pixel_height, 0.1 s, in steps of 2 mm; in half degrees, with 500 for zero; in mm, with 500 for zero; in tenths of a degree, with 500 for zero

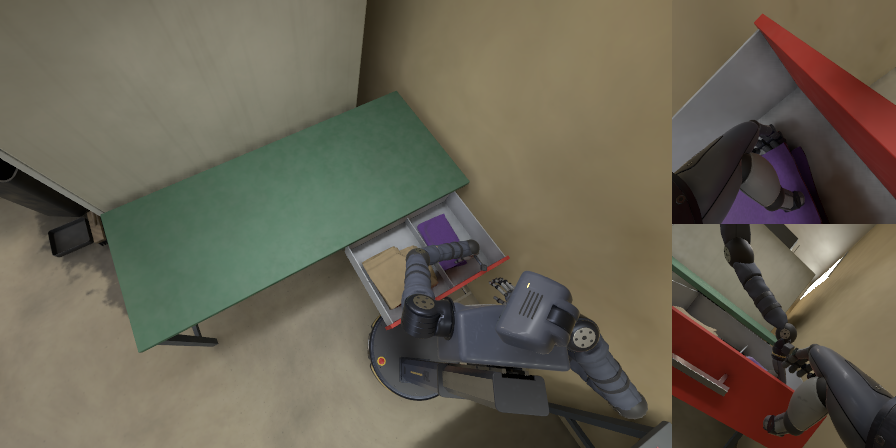R 726 1369 248, -33 75 58, -37 -67 65, 75, tips 15 2 124, 21 91 125, 4 92 125, -13 92 122, -27 90 109. L 670 1507 435, -22 97 -12, -86 -25 -45, 74, tips 15 -2 124, 21 -91 126, 4 -91 125, -13 -92 122, -28 -93 108. Base. Camera 2183, 1 92 38, 100 -1 0

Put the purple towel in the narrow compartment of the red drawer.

R493290407500500500501t500500500i500501500m500500500r500500500l499504498 L461258338500500500501t500500500i500500499m500500500r500500500l500499500 B500500500
